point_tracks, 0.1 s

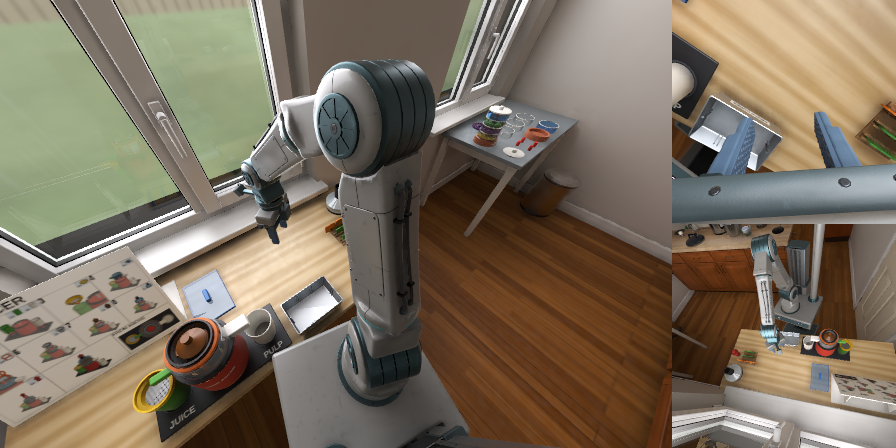R -172 25 682, -1 66 75, 21 -74 64, 55. Base. Camera 775, 0 -66 -75
0: (270.3, 202.4, 0.592)
1: (274.0, 240.7, 0.658)
2: (283.0, 222.1, 0.706)
base: (0.000, 0.000, 0.000)

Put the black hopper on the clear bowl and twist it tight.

0: (282.9, 193.3, 0.632)
1: (285.4, 230.6, 0.698)
2: (293.5, 213.0, 0.747)
